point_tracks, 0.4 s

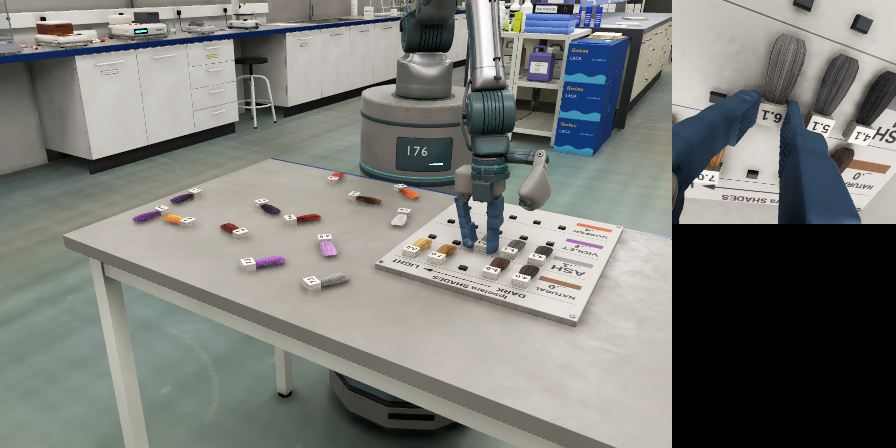R 287 40 1065, 8 94 34, 83 12 -54, 25. Base. Camera 478, 0 -92 -39
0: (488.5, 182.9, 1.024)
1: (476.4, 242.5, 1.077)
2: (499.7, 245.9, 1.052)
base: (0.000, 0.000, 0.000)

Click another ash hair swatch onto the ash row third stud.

0: (488.9, 181.9, 1.023)
1: (474.1, 241.3, 1.079)
2: (502.7, 245.4, 1.049)
